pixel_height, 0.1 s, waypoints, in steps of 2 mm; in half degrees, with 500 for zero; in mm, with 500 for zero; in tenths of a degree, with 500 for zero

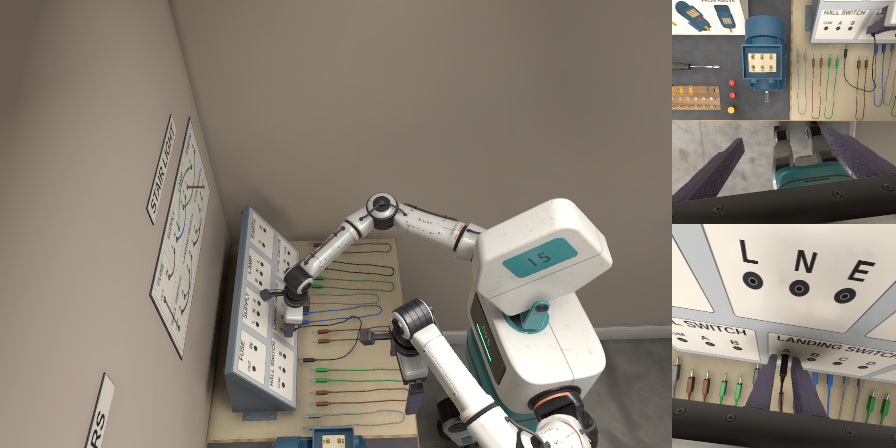R -175 1521 880, -18 98 -1, -3 0 100, 23. L 121 1198 562, 0 100 0, -17 0 99, 128. Base. Camera 2427, -2 76 65, 100 2 0

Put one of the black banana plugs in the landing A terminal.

R288328454500501500505 L402379615 B500500500
